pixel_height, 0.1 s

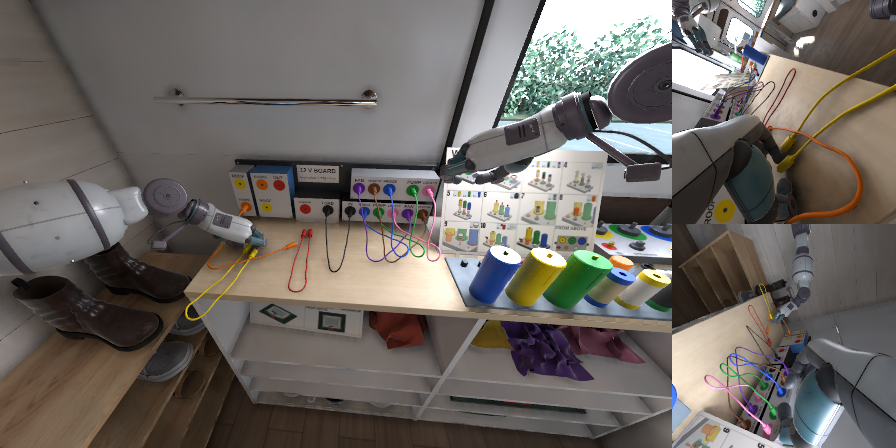R 279 203 445, 6 77 64, -100 1 8, 14, tips 24 34 133, 26 82 136, 9 54 93. L -266 451 522, 5 87 49, -100 0 10, 14, tips 25 -34 133, 26 -82 135, 8 -55 93. Base. Head 0 35. Camera 455, 0 58 81, 100 0 0

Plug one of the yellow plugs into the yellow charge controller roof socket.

R465179252500500500501t500500501i500500500m500500500 L246248002500500500501t500501500i500500500m500500501 B500500500
